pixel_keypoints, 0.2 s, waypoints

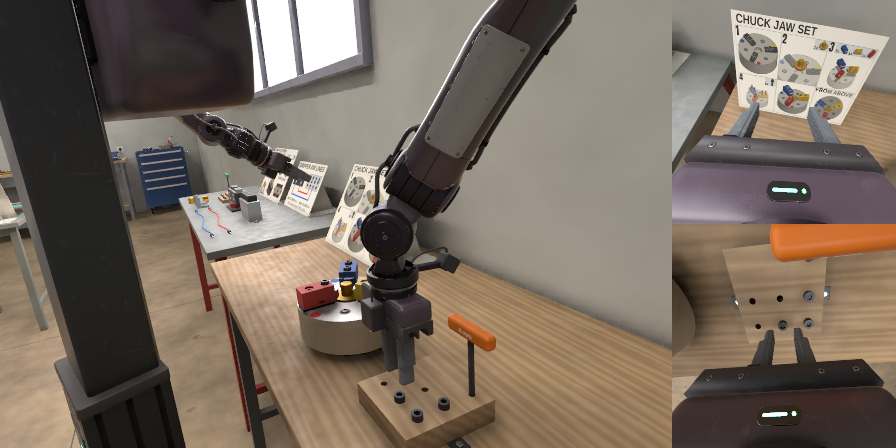R 90 207 598, 10 96 25, 40 19 -90, 28. L -105 -141 1243, 75 37 55, 53 17 -83, 70. Base. Camera 1232, -10 -96 -26

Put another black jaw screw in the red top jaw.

R556601501553703502571729502 L430401500 B500500500
